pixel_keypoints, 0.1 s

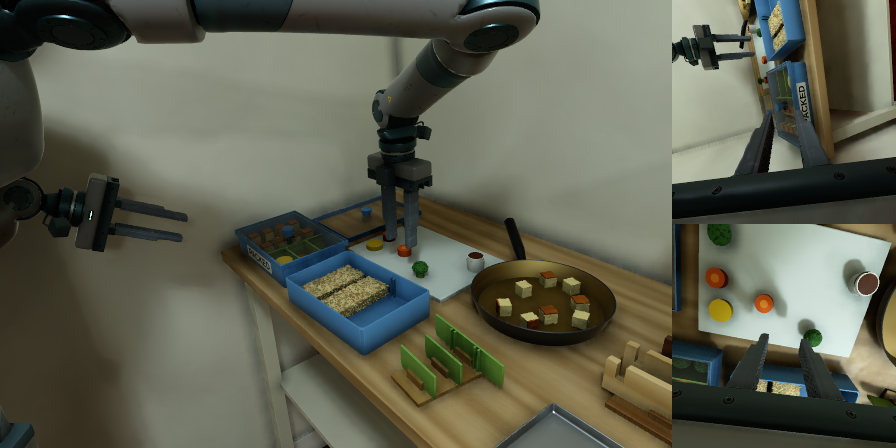R 131 26 967, 9 91 41, 61 28 -74, 44. L -304 6 924, 85 19 49, -30 94 18, 30. Base. Camera 512, -9 -91 -41

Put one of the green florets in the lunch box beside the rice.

R574444477565522479588536478 L275485500 B500500500
